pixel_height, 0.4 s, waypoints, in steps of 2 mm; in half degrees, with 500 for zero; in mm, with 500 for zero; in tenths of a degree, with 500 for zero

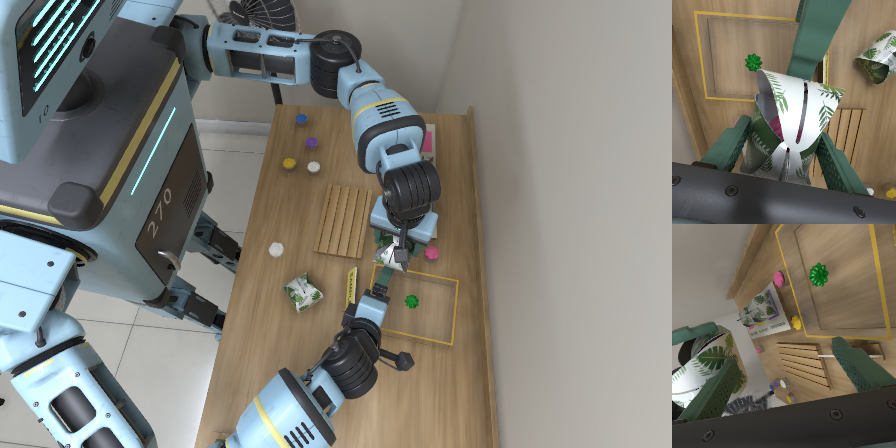R 67 766 245, 32 58 75, -21 82 -53, 100. L 103 721 336, 0 100 -1, -92 0 38, 70. Base. Camera 1735, -3 88 47, 100 3 0

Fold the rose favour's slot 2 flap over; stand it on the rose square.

R383285486500500500500 L396243508500500500497 B500500500
